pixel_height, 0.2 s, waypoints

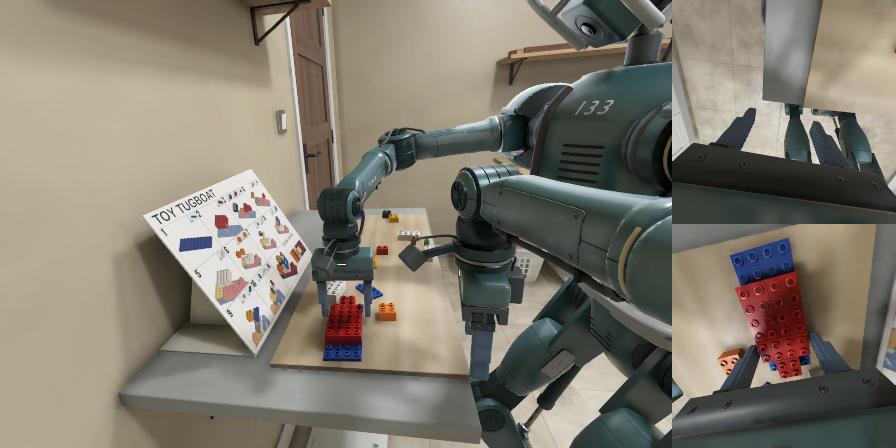R -7 366 560, 0 100 -1, -99 0 11, 72. L 163 309 368, 0 100 -1, 28 1 96, 76. Base. Camera 401, -2 32 95, 100 7 0

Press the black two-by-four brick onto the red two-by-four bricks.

R345305043500500500506 L475345092
